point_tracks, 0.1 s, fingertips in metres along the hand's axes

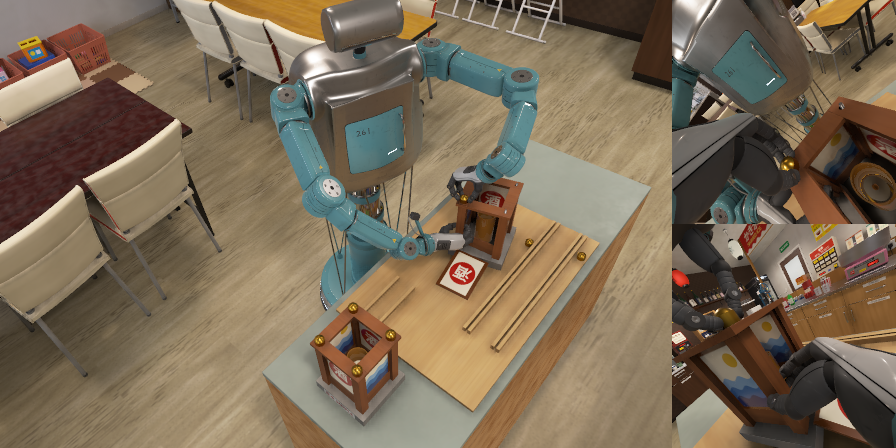R 380 11 1552, 48 -40 78, 87 30 -38, 18, tips 15 29 124, 21 62 125, 4 63 125. L 373 -79 1469, 10 68 73, 78 40 -48, 17, tips 15 -31 124, 23 -61 125, 6 -64 125. Base. Camera 2101, -10 -68 -73
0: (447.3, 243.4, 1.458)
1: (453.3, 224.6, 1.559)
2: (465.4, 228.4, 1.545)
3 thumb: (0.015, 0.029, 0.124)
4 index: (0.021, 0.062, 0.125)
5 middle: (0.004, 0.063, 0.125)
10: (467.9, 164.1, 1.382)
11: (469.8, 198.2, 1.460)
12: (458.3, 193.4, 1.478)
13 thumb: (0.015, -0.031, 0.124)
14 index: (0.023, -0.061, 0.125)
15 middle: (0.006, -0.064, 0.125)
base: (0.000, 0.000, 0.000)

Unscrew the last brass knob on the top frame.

0: (447.3, 243.2, 1.458)
1: (455.6, 225.1, 1.556)
2: (463.0, 227.3, 1.547)
3 thumb: (0.018, 0.048, 0.118)
4 index: (0.020, 0.048, 0.120)
5 middle: (0.004, 0.057, 0.123)
10: (467.9, 163.7, 1.381)
11: (467.5, 196.8, 1.463)
12: (460.5, 194.2, 1.473)
13 thumb: (0.017, -0.051, 0.117)
14 index: (0.022, -0.052, 0.122)
15 middle: (0.006, -0.053, 0.121)
